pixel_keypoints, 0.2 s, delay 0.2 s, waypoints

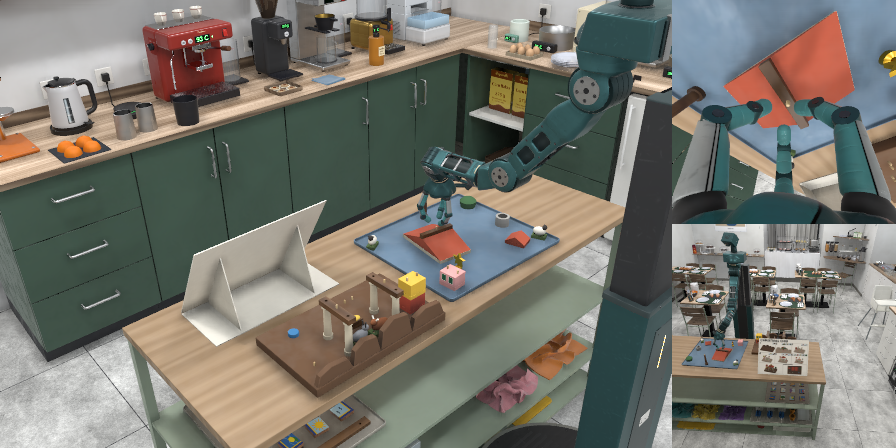R 316 -17 2081, -2 85 52, -50 44 -74, 31, tips 0 -25 151, 20 11 151, -20 12 151. Base. Camera 1111, -4 -87 -49

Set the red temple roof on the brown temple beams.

R602452507602495508594508505t500499501i503502502m498502502 B500500500
